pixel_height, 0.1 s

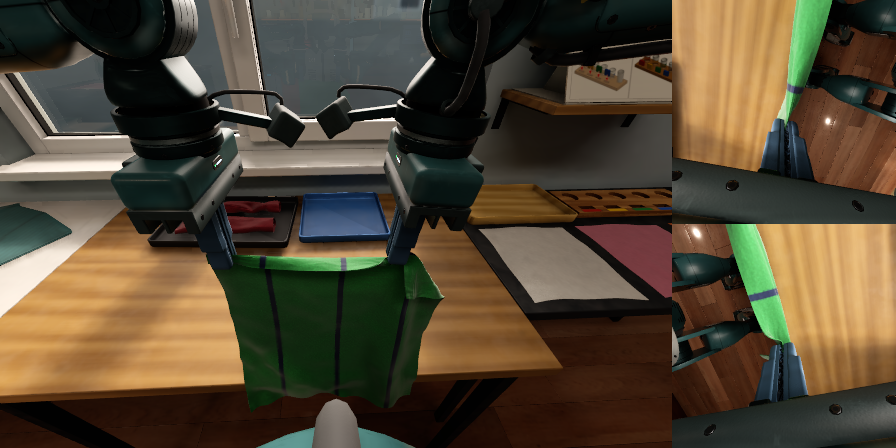R 70 195 208, -8 100 -1, 0 1 100, 2. L -125 193 199, 0 100 -1, 0 -1 -100, 2. Base. Head 0 37. Camera 454, 0 60 80, 100 0 0

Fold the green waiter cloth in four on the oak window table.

R391244244500500500498 L233247246500500500499
